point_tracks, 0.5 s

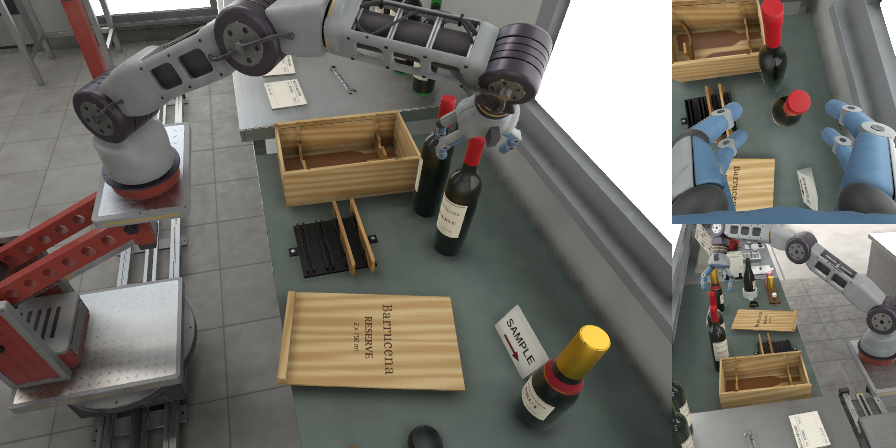R 249 -151 839, 7 22 97, 100 -9 -5, 93, tips 18 -54 147, 18 54 146, -18 54 147, -18 -55 147. Base. Camera 835, 1 -68 -73
0: (488.1, 110.3, 0.722)
1: (440.2, 143.0, 0.842)
2: (502.7, 137.2, 0.836)
3: (0.018, -0.054, 0.147)
4: (0.018, 0.054, 0.146)
5: (-0.018, 0.054, 0.147)
6: (-0.018, -0.055, 0.147)
base: (0.000, 0.000, 0.000)

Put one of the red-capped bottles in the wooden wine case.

0: (447.1, 220.2, 0.788)
1: (422.5, 192.0, 0.906)
2: (482.2, 196.9, 0.876)
4: (0.018, 0.055, 0.147)
5: (-0.018, 0.053, 0.147)
